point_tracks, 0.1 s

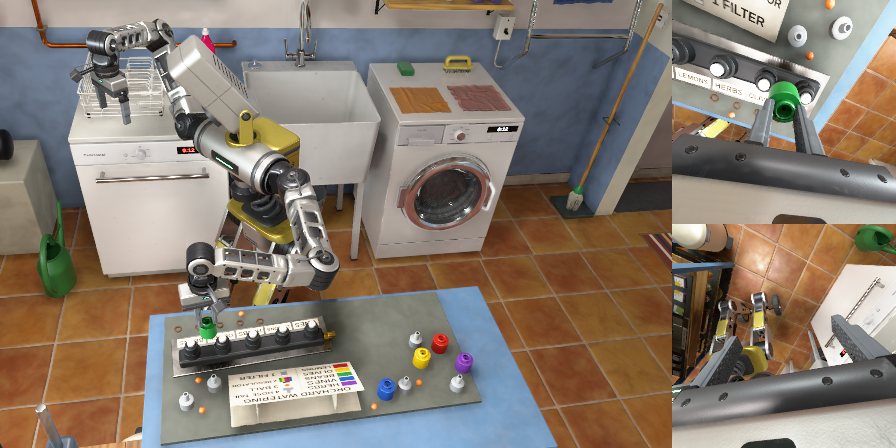R -644 -327 1682, -8 76 65, -75 -48 46, 110. L -318 236 1424, -8 75 65, -93 17 -31, 25. Base. Camera 1316, 8 -76 -65
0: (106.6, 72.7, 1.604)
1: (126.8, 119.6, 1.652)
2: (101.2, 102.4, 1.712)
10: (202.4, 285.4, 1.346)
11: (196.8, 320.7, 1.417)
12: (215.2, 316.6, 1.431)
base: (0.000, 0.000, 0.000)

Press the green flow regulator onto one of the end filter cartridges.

10: (186.4, 290.2, 1.354)
11: (186.3, 324.1, 1.428)
12: (194.9, 322.2, 1.435)
